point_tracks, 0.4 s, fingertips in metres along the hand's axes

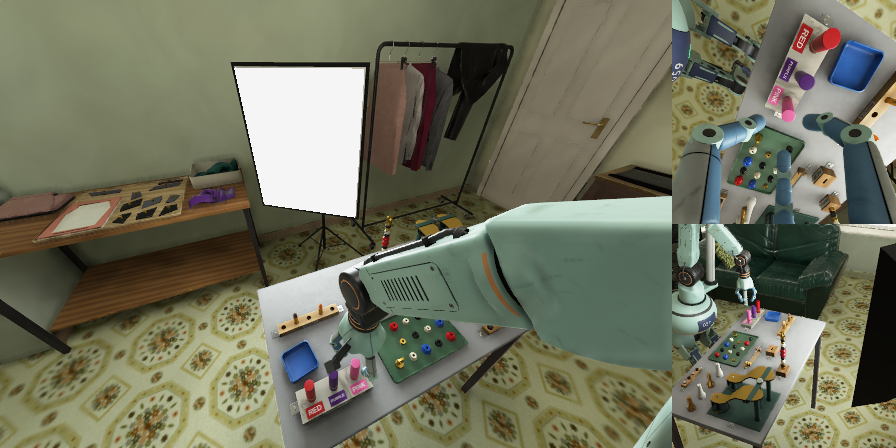R 52 299 512, 0 80 60, -32 -56 76, 49, tips 0 -33 146, 29 16 147, -29 16 146. Base. Camera 709, 0 -81 -59
0: (361.4, 325.8, 0.441)
1: (364.1, 369.7, 0.486)
2: (351.9, 339.1, 0.539)
3 thumb: (0.000, -0.033, 0.146)
4 index: (0.029, 0.016, 0.147)
5 middle: (-0.029, 0.016, 0.146)
base: (0.000, 0.000, 0.000)

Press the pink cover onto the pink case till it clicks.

0: (365.8, 320.5, 0.413)
1: (368.4, 367.9, 0.457)
2: (355.0, 335.7, 0.511)
